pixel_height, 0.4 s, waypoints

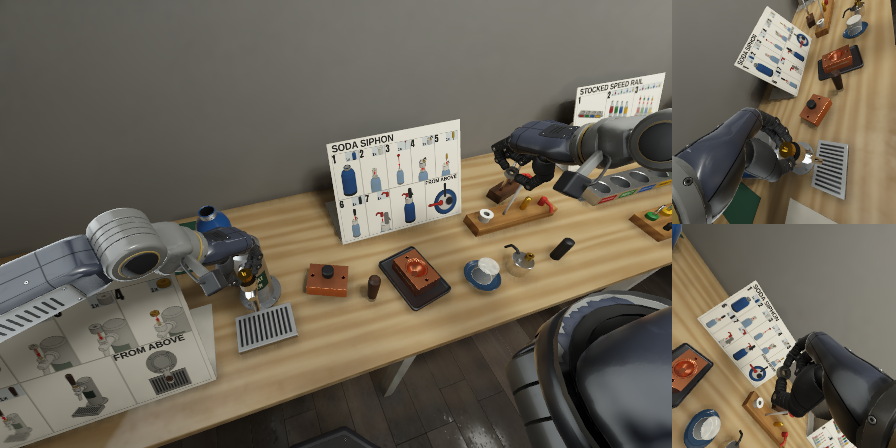R 321 349 428, 11 94 32, -54 -21 82, 9, tips 18 30 107, 18 62 108, 6 45 64, -10 42 58, -22 41 52. L -177 492 303, 0 100 -1, -54 -1 -84, 19, tips 14 -30 124, 24 -64 125, 6 -64 125, -10 -42 56, -22 -42 51. Base. Head -17 49. Camera 725, 0 75 66, 100 0 0

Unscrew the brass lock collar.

R509173377500500500497t500501499i501495498r500500500l501499501 L244272233501416501485t505483495i499508498m500507497r500499500l500500500 B500500500 E501500
